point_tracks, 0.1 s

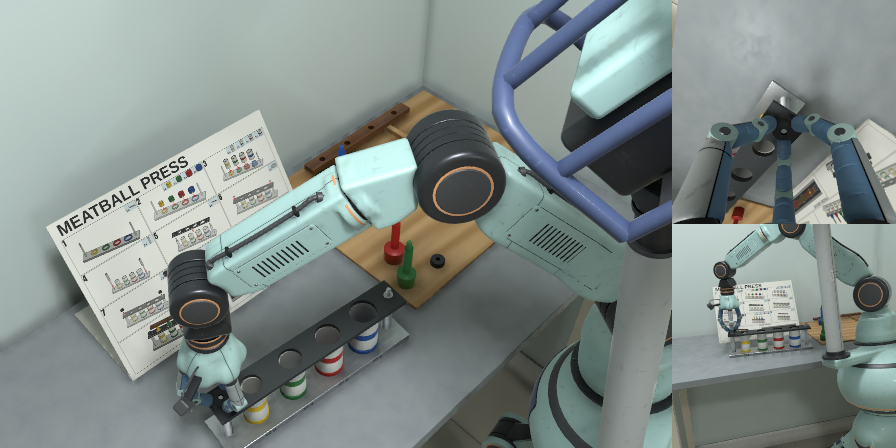R -171 254 1147, 0 69 72, -69 -52 50, 21, tips 0 -18 146, 16 9 146, -17 10 146. Base. Camera 1128, 0 -69 -73
0: (209.3, 348.3, 1.060)
1: (227.6, 403.8, 1.137)
2: (210.5, 386.1, 1.157)
3: (0.000, -0.018, 0.146)
4: (0.016, 0.009, 0.146)
5: (-0.017, 0.010, 0.146)
base: (0.000, 0.000, 0.000)

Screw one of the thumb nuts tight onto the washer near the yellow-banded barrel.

0: (208.9, 349.1, 1.062)
1: (220.8, 403.1, 1.140)
2: (217.6, 388.2, 1.157)
3: (0.000, -0.004, 0.139)
4: (-0.002, -0.001, 0.135)
5: (0.000, -0.002, 0.136)
